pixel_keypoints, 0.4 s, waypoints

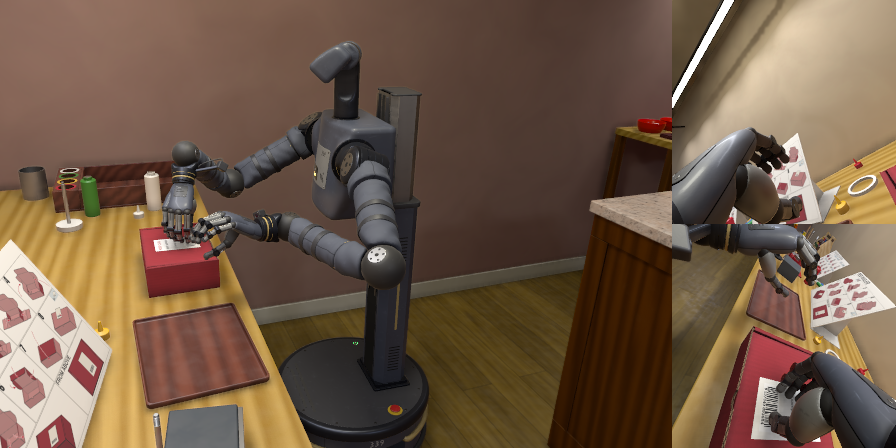R -398 30 1514, -3 93 37, 2 37 -93, 25, tips 15 27 124, 21 67 126, 4 67 125, -13 67 121, -27 70 109. L -309 49 1302, -74 62 -26, 39 71 58, 44, tips 14 -17 125, 21 -76 125, 4 -76 125, -12 -76 121, -27 -79 110. Base. Camera 1480, 2 -93 -37

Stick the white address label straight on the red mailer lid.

R352460505357516508353528503t500500500i500500500m500501499r500500500l500498500 L406482498374546499357515496t500500500i500500500m500500500l500500500 B500500500
